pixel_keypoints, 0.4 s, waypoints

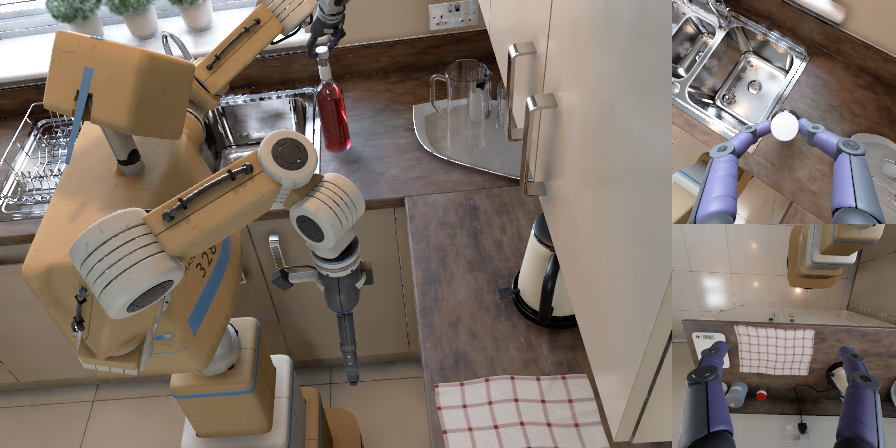R 22 147 936, 13 69 71, 0 -72 70, 126, tips 0 -74 146, 0 74 147. L -35 -441 1699, -14 34 93, 83 -47 30, 26, tips 0 22 146, 0 -20 146. Camera 1221, -14 -69 -71

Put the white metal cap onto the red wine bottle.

R504573500 L491205509491245507481252510t500478491i500531486
